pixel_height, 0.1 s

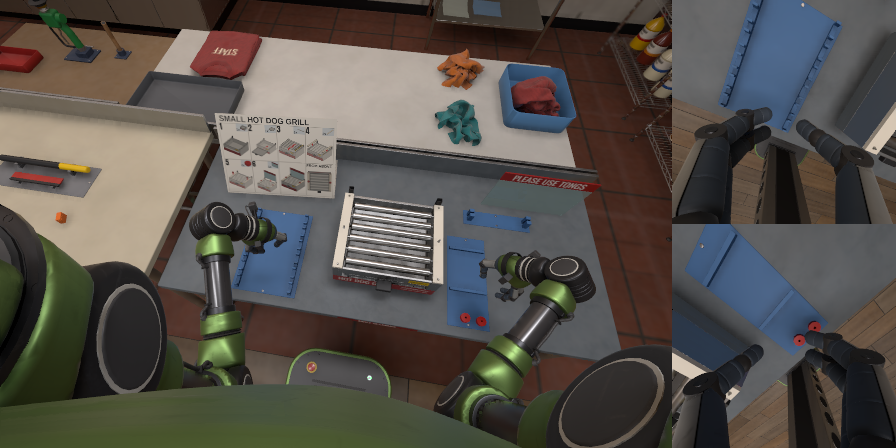R 441 840 254, -1 100 1, 61 1 -79, 45, tips 0 -32 145, 12 31 147, -12 31 147. L -193 804 355, 2 99 14, 98 -5 18, 27, tips 0 22 146, 12 -21 147, -12 -21 147. Base. Camera 1016, 0 88 47, 100 0 0

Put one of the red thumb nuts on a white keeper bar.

R490303108500522500501t500500500i500500500m500500500 L268244212500500500499t500500500i500500500m500500500
